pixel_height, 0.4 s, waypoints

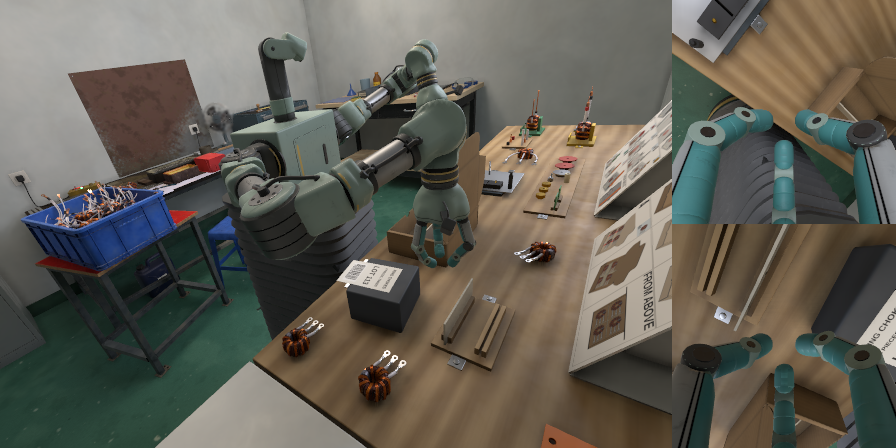R 144 360 504, 1 100 -1, -78 1 63, 24, tips 0 -20 147, 17 10 146, -17 10 146. L 284 260 1000, 13 94 -30, 54 -32 -78, 24, tips 0 20 147, 17 -10 147, -18 -10 147. Base. Camera 472, -7 46 89, 99 16 0

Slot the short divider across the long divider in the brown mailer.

R464282070495500506501t500499500i499500500m500500500 L439135212501499500501t500500500i500500500m500501500 B500500500
